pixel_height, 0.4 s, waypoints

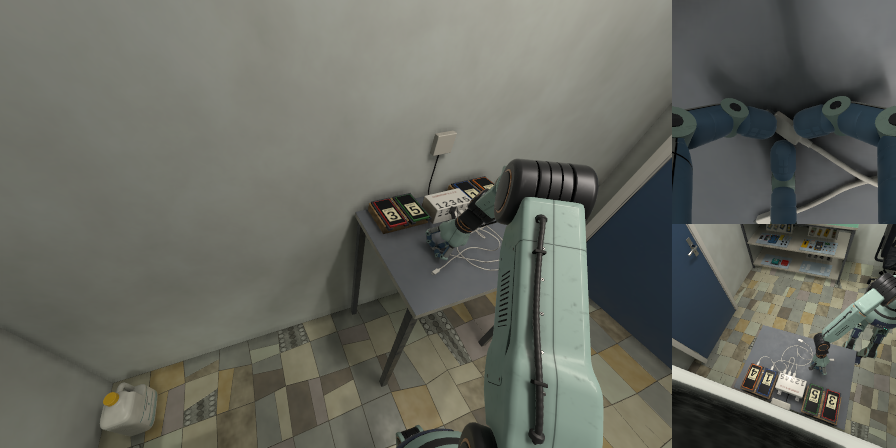R 348 708 599, -26 94 19, 76 33 -57, 15, tips 0 -14 133, 14 8 132, -14 8 132. Base. Camera 713, 0 70 71, 100 0 0

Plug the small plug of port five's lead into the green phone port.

R434246011512504515509t500495500i503503501m497503501 B500500500
